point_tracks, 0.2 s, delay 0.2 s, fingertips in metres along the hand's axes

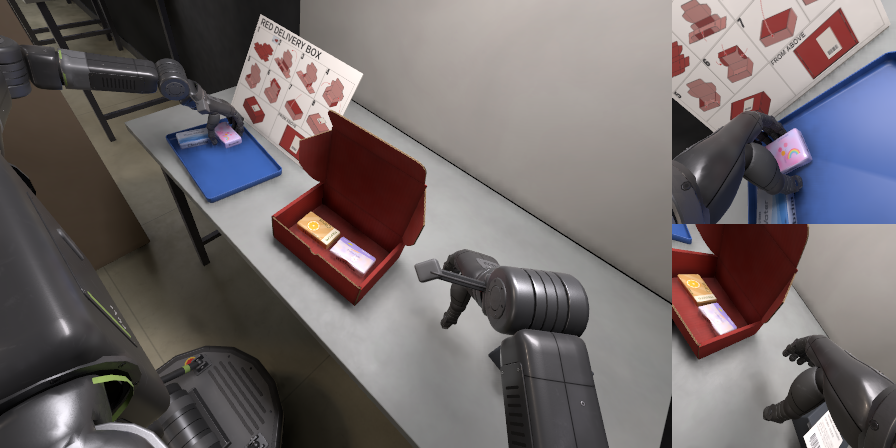R 192 121 538, -11 62 77, 28 -73 63, 84, tips 15 -3 124, 21 96 125, 4 96 125, -12 96 121, -28 97 106. L -329 -265 952, -12 62 78, -73 48 -49, 67, tips 15 -6 125, 21 -88 126, 4 -87 125, -12 -85 121, -27 -87 109. Base. Camera 635, 11 -62 -78
0: (480.7, 255.8, 0.445)
1: (445.5, 322.0, 0.505)
2: (449.1, 268.9, 0.570)
3 thumb: (0.015, -0.003, 0.124)
4 index: (0.021, 0.096, 0.125)
5 middle: (0.004, 0.096, 0.125)
6 ring: (-0.012, 0.096, 0.121)
7 little: (-0.028, 0.097, 0.106)
10: (219.1, 98.3, 0.858)
11: (212.7, 140.2, 0.930)
12: (238.5, 130.4, 0.973)
13 thumb: (0.015, -0.006, 0.125)
14 index: (0.021, -0.088, 0.126)
15 middle: (0.004, -0.087, 0.125)
16 ring: (-0.012, -0.085, 0.121)
17 little: (-0.027, -0.087, 0.109)
base: (0.000, 0.000, 0.000)

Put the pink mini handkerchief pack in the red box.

3 thumb: (0.015, -0.002, 0.124)
4 index: (0.021, 0.097, 0.125)
5 middle: (0.004, 0.095, 0.125)
6 ring: (-0.012, 0.097, 0.121)
10: (219.1, 98.3, 0.858)
11: (214.2, 139.6, 0.933)
12: (237.1, 130.9, 0.970)
13 thumb: (0.015, -0.010, 0.125)
14 index: (0.021, -0.082, 0.126)
15 middle: (0.004, -0.081, 0.125)
16 ring: (-0.012, -0.080, 0.121)
17 little: (-0.027, -0.082, 0.109)
